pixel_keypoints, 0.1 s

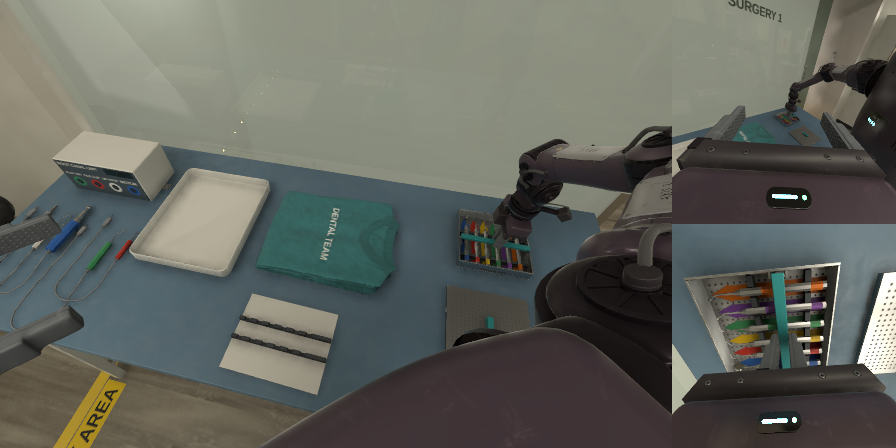R 430 44 868, -4 61 79, -22 76 -61, 13. L -240 39 274, 80 -43 43, 60 58 -55, 110. Base. Camera 1609, 0 -62 -78

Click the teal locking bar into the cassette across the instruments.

R681482504659520500659530508 L086696500225656500206500500
